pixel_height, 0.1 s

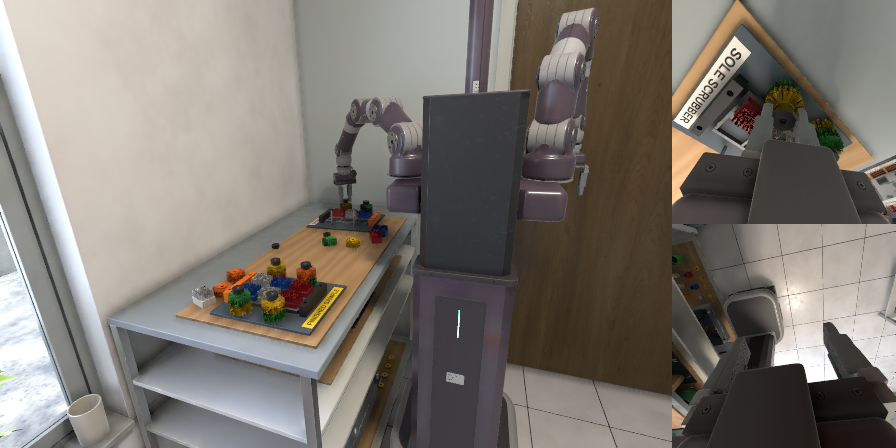R 738 303 1155, 0 100 0, 93 0 -38, 94. L 22 403 1583, 0 100 0, 97 0 24, 28. Base. Camera 494, -2 31 95, 100 5 0

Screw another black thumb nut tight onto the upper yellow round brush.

R561189191 L344199088500554500472 B500500500
